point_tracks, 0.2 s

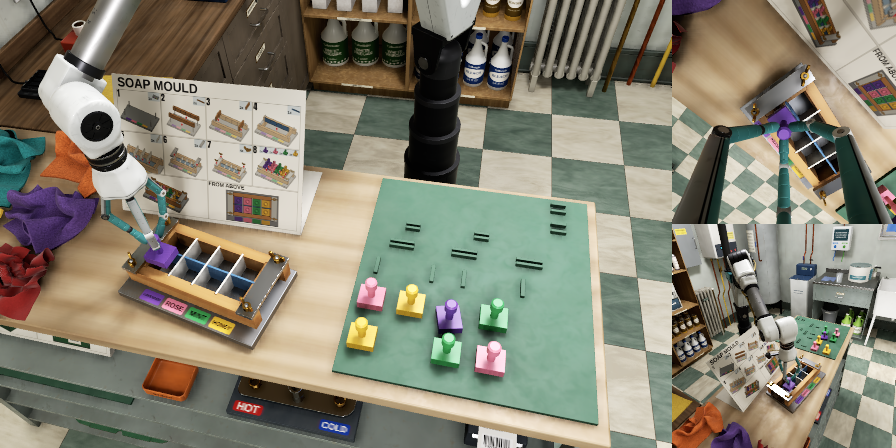R -342 27 1035, 8 64 76, 100 -5 -7, 16, tips 0 -14 199, 12 7 199, -13 7 199. Base. Camera 914, -6 -64 -76
0: (128.3, 193.9, 0.943)
1: (142.6, 238.0, 1.036)
2: (161.5, 237.1, 1.034)
3: (0.000, -0.014, 0.199)
4: (0.012, 0.007, 0.199)
5: (-0.013, 0.007, 0.199)
base: (0.000, 0.000, 0.000)

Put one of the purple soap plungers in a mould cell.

0: (129.5, 195.8, 0.946)
1: (147.6, 239.7, 1.038)
2: (158.8, 239.2, 1.037)
3: (0.000, -0.001, 0.195)
4: (-0.005, -0.003, 0.191)
5: (0.006, -0.005, 0.190)
